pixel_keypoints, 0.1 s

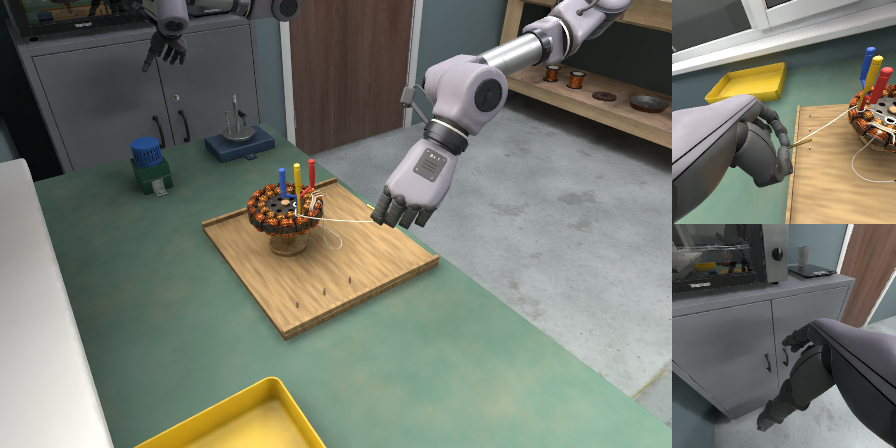R -510 -456 1341, -57 63 53, 11 -58 81, 96, tips 15 -12 123, 26 105 124, 5 106 125, -16 106 122, -40 102 103. L 77 -5 730, -25 67 70, 48 -54 69, 0, tips 15 -38 108, 21 -50 110, 5 -44 65, -12 -42 58, -28 -40 52. Base. Camera 556, 0 -81 -58

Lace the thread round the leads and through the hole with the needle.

R335203500310266500327248500i500500500m500500500r500500500 L577378573552459565546467566t501497498i500504498m500500500r500500500l500500500 B500500500
